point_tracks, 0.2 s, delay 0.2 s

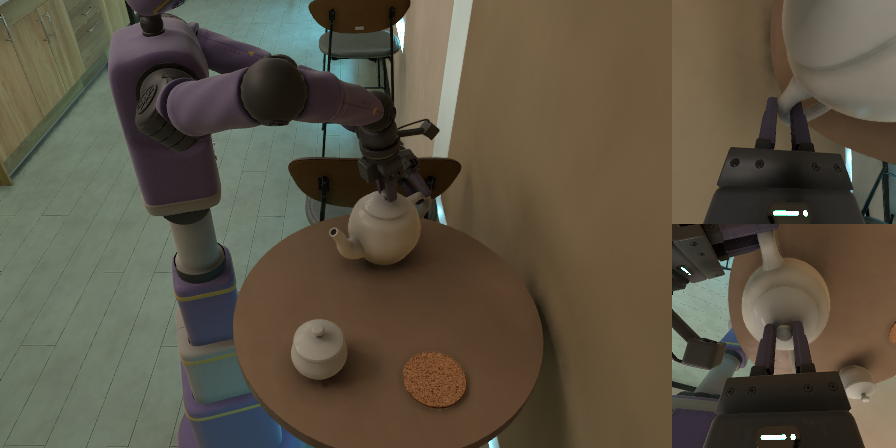R 95 -61 948, 18 67 72, 52 56 -65, 19. L 171 -59 1028, 55 79 -28, -50 58 64, 15. Camera 1818, 0 -76 -65
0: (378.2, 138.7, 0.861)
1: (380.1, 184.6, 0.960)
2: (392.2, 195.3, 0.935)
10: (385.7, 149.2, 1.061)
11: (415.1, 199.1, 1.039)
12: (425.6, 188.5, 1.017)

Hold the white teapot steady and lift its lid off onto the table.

0: (378.4, 129.8, 0.846)
1: (383.3, 179.9, 0.939)
2: (389.8, 185.5, 0.925)
10: (385.7, 149.2, 1.061)
11: (417.3, 197.0, 1.035)
12: (423.4, 190.7, 1.021)
